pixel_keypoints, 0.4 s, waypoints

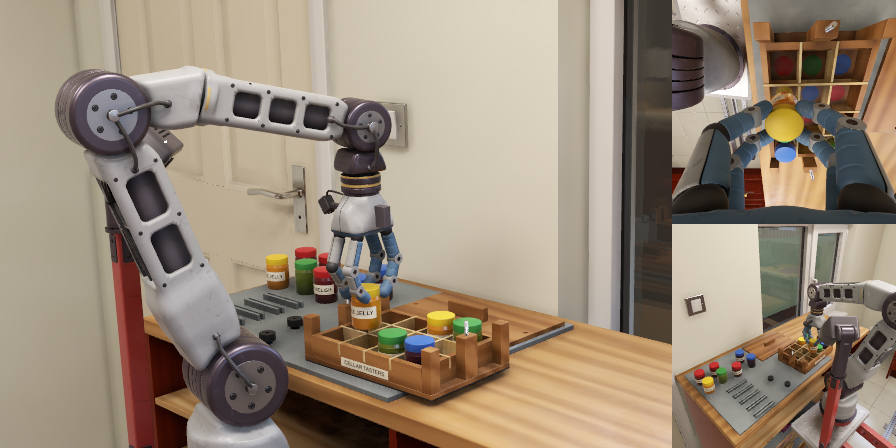R 44 99 1654, 5 97 22, 72 -18 66, 24, tips 19 -19 146, 18 20 146, -18 20 146, -18 -19 146. Base. Camera 601, -5 -97 -22

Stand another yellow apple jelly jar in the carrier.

R526528507523646510536639504t500512496i500482494m500482494r500518494 B500500500
